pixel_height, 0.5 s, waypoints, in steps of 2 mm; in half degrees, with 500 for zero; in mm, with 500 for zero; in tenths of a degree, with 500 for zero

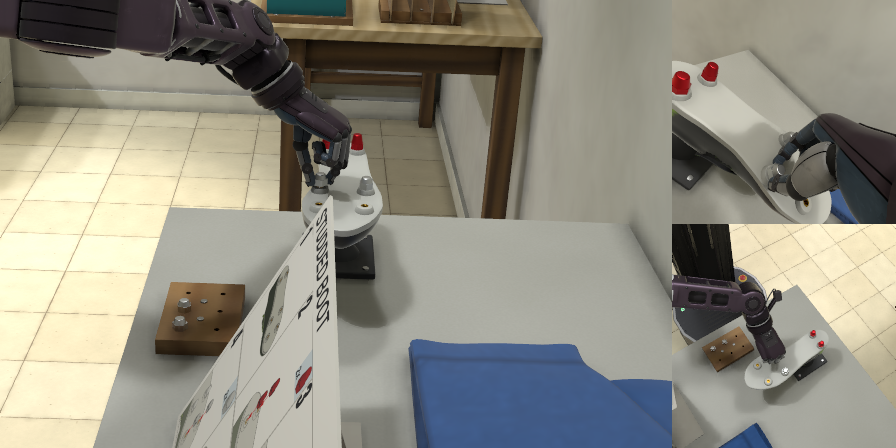R 4 530 1255, 1 100 0, 100 -1 0, 3, tips 10 27 105, 16 49 106, 6 38 58, -8 34 53, -18 34 48. Base. Camera 1499, 2 43 90, 100 -4 0

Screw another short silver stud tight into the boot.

R320174485499499501507t503495500i497506500m500500499r500500500l500500499 B500500500
